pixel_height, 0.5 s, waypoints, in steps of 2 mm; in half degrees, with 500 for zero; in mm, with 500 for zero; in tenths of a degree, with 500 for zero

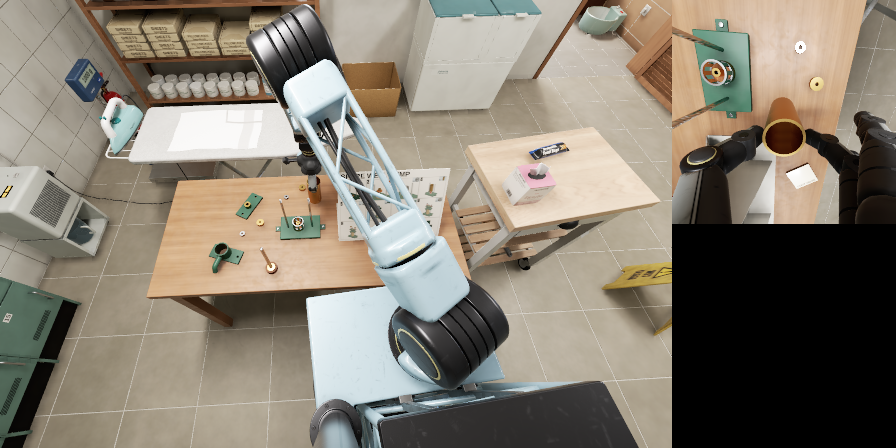R -92 924 724, 0 100 3, -6 -3 100, 49, tips 0 -37 175, 30 99 175, 0 35 178, -30 99 175. Base. Camera 1881, 0 87 49, 100 0 0

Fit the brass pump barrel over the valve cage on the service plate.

R299187504489501499485t500528490i500500500m500456482r500500500 B500500500
